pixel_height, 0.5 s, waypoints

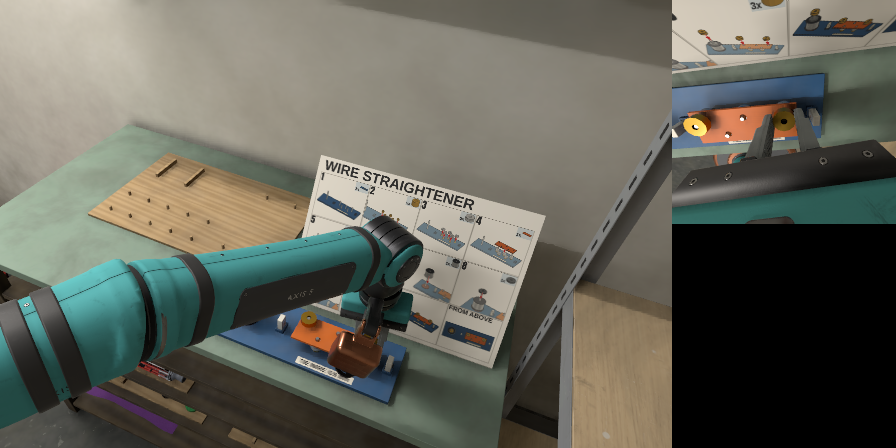R 107 700 479, 0 100 0, 97 0 -25, 28. Camera 763, 4 67 74, 100 -7 0

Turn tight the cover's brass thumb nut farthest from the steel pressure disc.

R369338063500544500515
